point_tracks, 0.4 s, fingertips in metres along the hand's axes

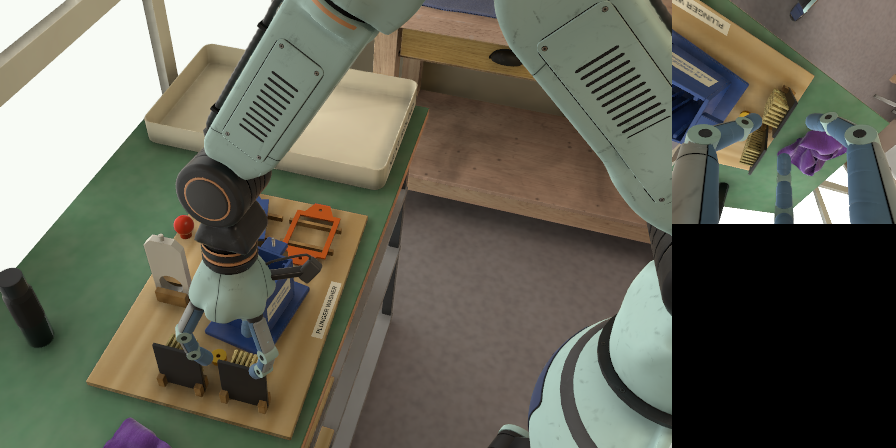R -121 153 812, -5 78 62, -27 59 -76, 57, tips 0 -37 147, 32 18 146, -32 18 146. Base. Camera 814, 1 -69 -72
0: (230.8, 276.1, 0.738)
1: (247.5, 326.2, 0.842)
2: (223.3, 372.8, 0.783)
3 thumb: (0.000, -0.037, 0.147)
4 index: (0.032, 0.018, 0.146)
5 middle: (-0.032, 0.018, 0.146)
base: (0.000, 0.000, 0.000)

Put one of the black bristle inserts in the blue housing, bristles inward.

0: (235.9, 292.0, 0.757)
1: (251.6, 339.1, 0.861)
2: (228.2, 385.6, 0.801)
3 thumb: (0.000, -0.037, 0.146)
